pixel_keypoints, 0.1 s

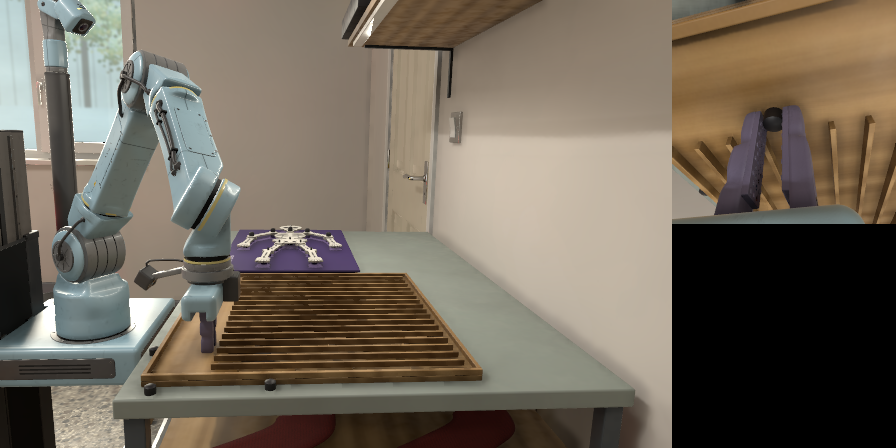R -180 163 726, -2 98 17, -8 -17 98, 13. Base. Camera 1173, 2 -98 -18

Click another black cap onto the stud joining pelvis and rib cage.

R372541499373668508374660490
